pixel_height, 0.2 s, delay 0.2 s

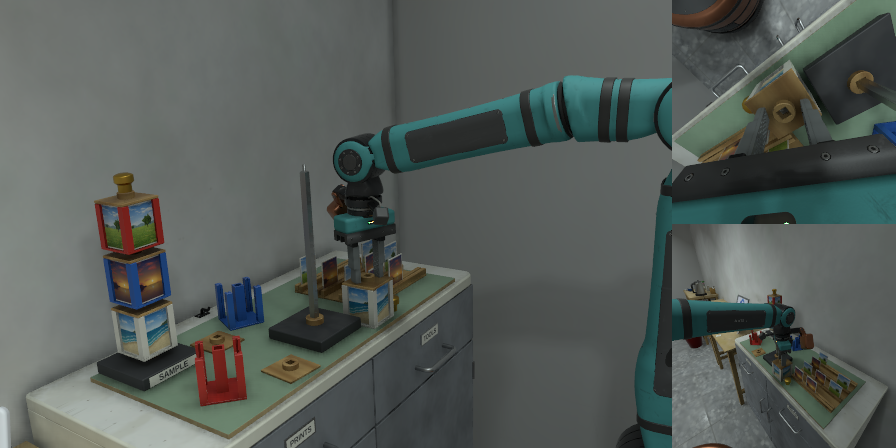R 37 416 1179, 0 100 0, -85 0 -53, 42. Camera 520, -1 26 97, 100 6 0

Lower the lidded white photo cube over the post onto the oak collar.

R366243164489525495540
